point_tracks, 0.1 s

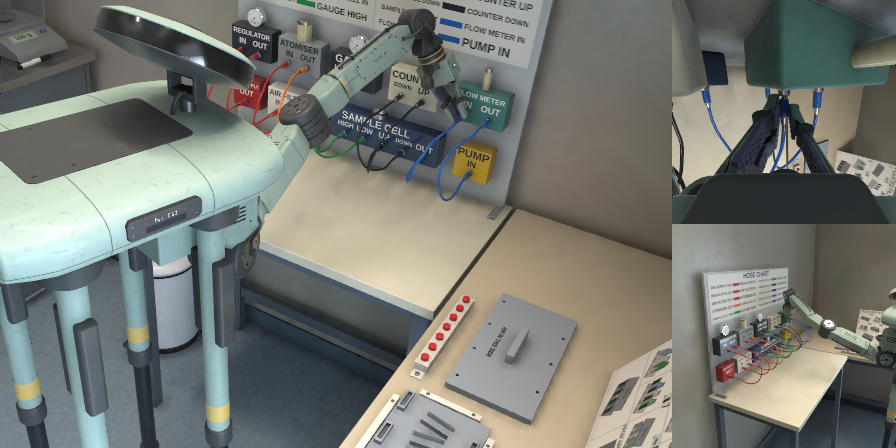R 302 -275 1784, 47 77 43, 78 -12 -62, 11. Base. Camera 984, 8 -84 -54
0: (437.5, 69.5, 1.732)
1: (451.8, 112.8, 1.794)
2: (463.0, 110.0, 1.774)
base: (0.000, 0.000, 0.000)

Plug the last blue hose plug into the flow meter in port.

0: (439.0, 69.1, 1.744)
1: (455.9, 110.6, 1.805)
2: (463.0, 108.8, 1.792)
